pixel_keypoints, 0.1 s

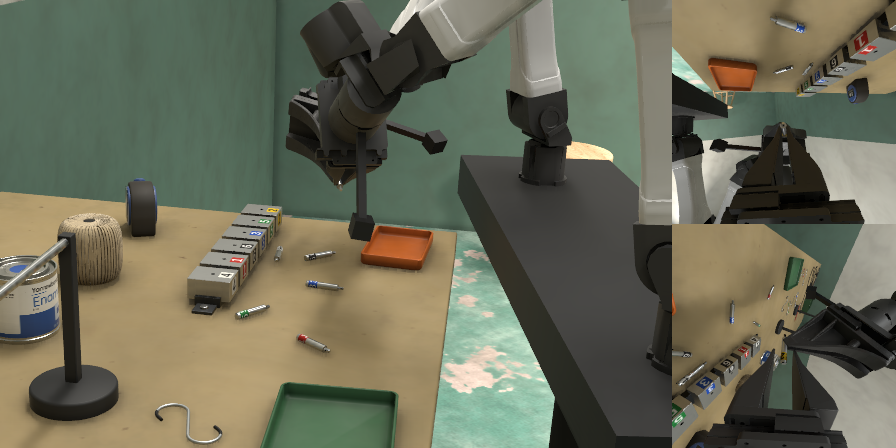R 5 -67 1215, -34 57 -75, 10 -77 -63, 24. L 5 -54 1185, -19 21 96, -98 2 -20, 6. Camera 461, 4 -95 -32

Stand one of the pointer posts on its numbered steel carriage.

R536348497503442497506399497 L525388500495430501511430500
